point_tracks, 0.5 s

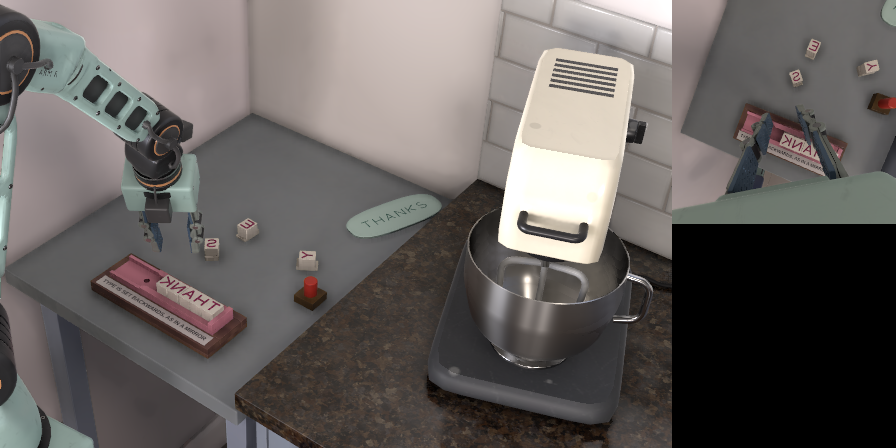R -238 22 1529, -1 51 86, 100 3 0, 44. Base. Camera 1903, 3 -79 -61
0: (163.6, 194.2, 1.426)
1: (152.7, 237.1, 1.529)
2: (195.8, 238.2, 1.529)
base: (0.000, 0.000, 0.000)

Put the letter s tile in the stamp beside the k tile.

0: (153.6, 177.1, 1.457)
1: (164.8, 216.7, 1.568)
2: (196.4, 232.4, 1.539)
